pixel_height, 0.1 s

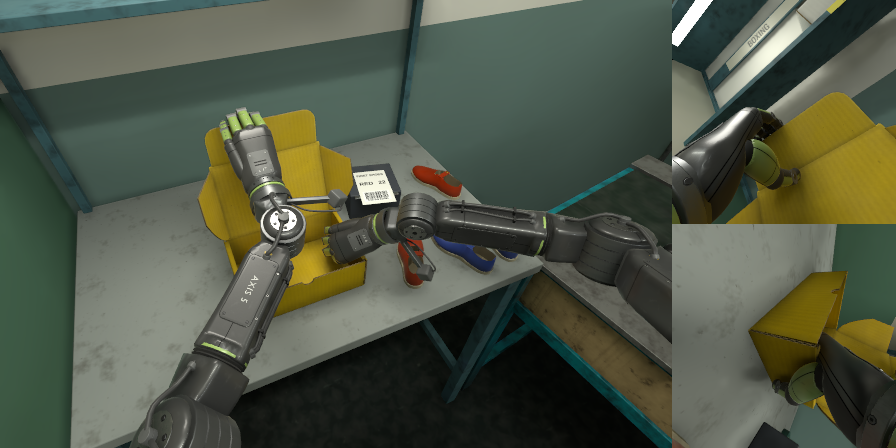R 18 631 559, -19 71 68, -88 18 -43, 10, tips 15 31 124, 20 57 125, 5 55 123, -13 52 121, -28 54 109. L -149 402 610, -37 39 85, 15 92 -36, 60, tips 14 -11 124, 21 -87 125, 3 -84 125, -13 -86 122, -28 -88 109. Base. Camera 657, 0 71 71, 100 -1 0

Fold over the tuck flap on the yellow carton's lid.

R342247020501500500544t500472499i501531499m500527502r499528501l500529500 L252147238509500505501t501502500i500503501m500500500r500501500l500501500 B500500500
